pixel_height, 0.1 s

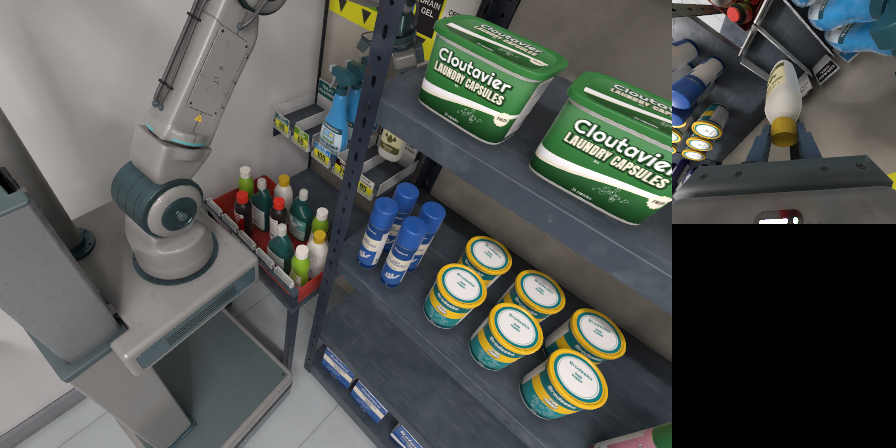R 246 428 837, 40 92 -2, 2 1 100, 35. Base. Camera 1000, 11 75 66, 99 -14 0

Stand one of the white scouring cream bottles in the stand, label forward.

R415095562500508500490 B500500500
